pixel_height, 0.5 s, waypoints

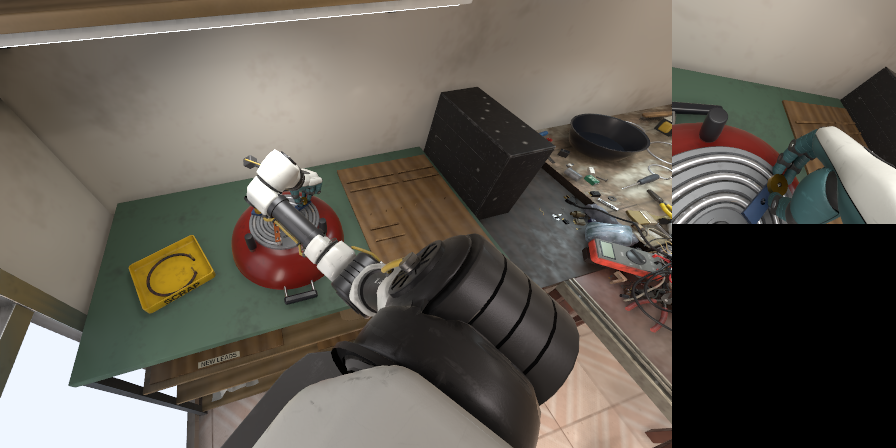R -98 603 582, -1 100 -1, 43 1 90, 16, tips 15 31 124, 24 63 125, 6 62 125, -10 43 56, -22 42 51. Base. Head -51 51. Camera 732, 0 78 63, 100 0 0

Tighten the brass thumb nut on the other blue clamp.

R302198130499619498485t503514496i499494498m500494498r500499500l501499501 B500500500
